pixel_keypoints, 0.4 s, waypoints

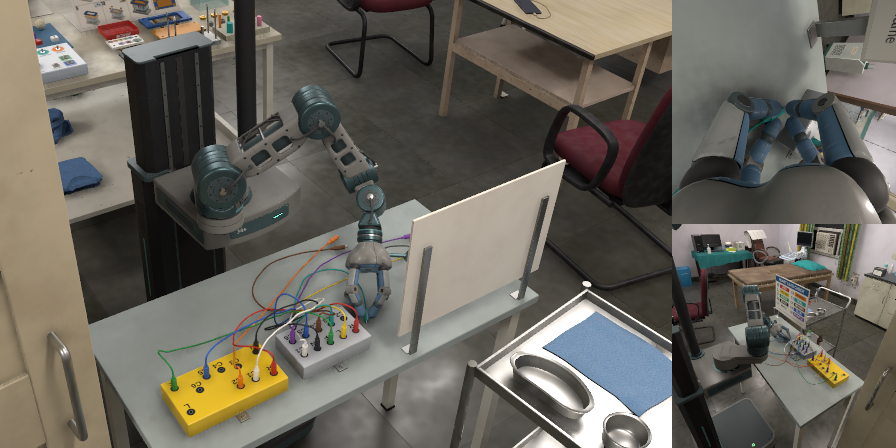R 71 200 1857, -5 97 -23, -69 -20 -69, 15, tips 0 -18 156, 17 0 156, 0 16 156, -18 0 156. Base. Camera 1289, 5 -80 -60

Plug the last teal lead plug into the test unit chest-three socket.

R531549499533626497525624500t500500500i499500499m500499499r502500499 B500500500
